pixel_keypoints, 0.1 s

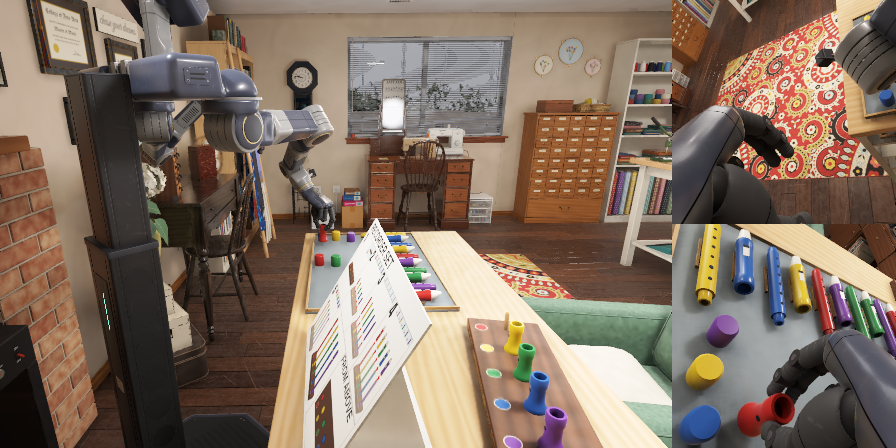R -45 6 1439, 1 96 29, 90 12 -43, 19, tips 15 28 124, 24 61 125, 6 62 125, -10 40 60, -21 40 55. L -309 -267 1477, 1 96 29, -89 14 -43, 50, tips 15 -15 124, 24 -79 125, 6 -79 125, -10 -40 66, -22 -39 59. Base. Camera 496, -1 -96 -29

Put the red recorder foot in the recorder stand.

R486440494484489492489490496t501512497i499493498m500493497r500500498l500500498 L412339500403390498425389501t500500500i500500500m501500500r500500500l500500500 B500500500
